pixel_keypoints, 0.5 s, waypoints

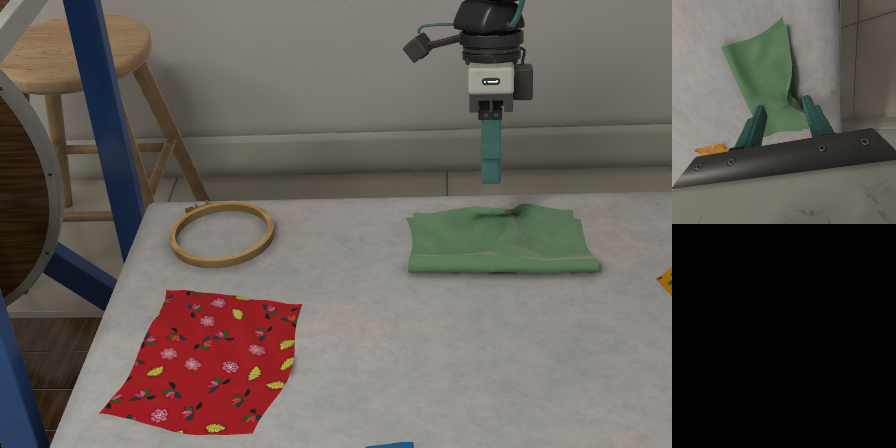R 176 -66 1231, 4 95 31, 14 -31 94, 51. Camera 1251, -8 -83 -56

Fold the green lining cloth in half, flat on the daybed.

R619163455620348473622286487
